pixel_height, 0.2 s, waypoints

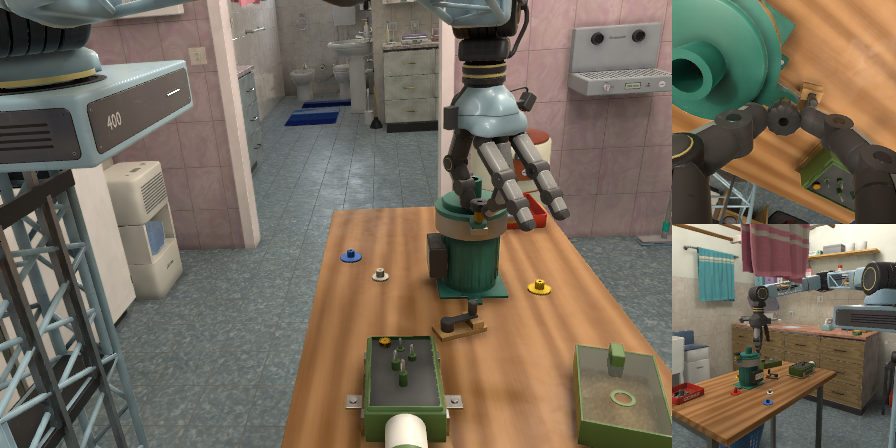R 200 298 755, 0 100 0, 45 0 -89, 23, tips 0 -25 176, 30 127 155, 0 21 179, -30 126 155. Base. Camera 488, -3 39 92, 100 7 0

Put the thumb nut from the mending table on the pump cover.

R478199190500540500484t500511497m500484494
